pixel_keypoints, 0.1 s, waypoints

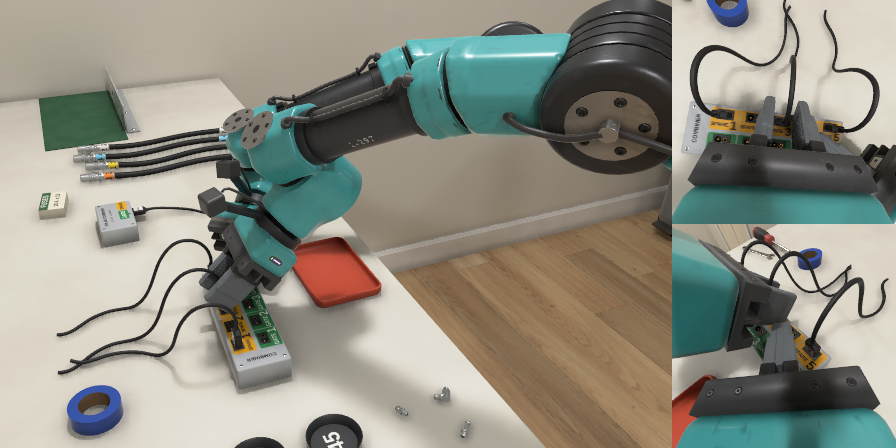R -141 64 882, -24 73 -64, -97 -13 20, 0. L -147 84 829, -68 73 12, -36 -47 81, 24. Camera 551, 1 -87 -50

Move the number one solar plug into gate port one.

R424492505405593509388590510 L444500503378590504386618504
